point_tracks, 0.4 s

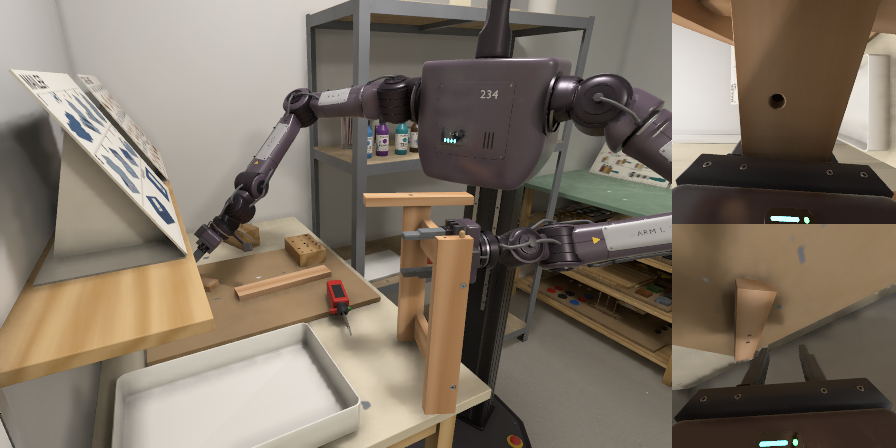R -403 113 1042, -67 74 -2, 14 10 -99, 42. L 131 55 685, -99 5 -9, 2 96 29, 59. Base. Camera 574, -1 -93 -36
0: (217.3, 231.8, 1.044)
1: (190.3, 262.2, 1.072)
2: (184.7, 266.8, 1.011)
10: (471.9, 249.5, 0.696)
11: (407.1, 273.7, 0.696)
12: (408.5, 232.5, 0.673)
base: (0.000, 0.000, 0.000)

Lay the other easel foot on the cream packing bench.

0: (216.3, 228.7, 1.039)
1: (197.6, 263.1, 1.083)
2: (179.5, 261.4, 1.006)
10: (486.1, 237.4, 0.671)
11: (421.2, 260.4, 0.656)
12: (418.1, 220.5, 0.664)
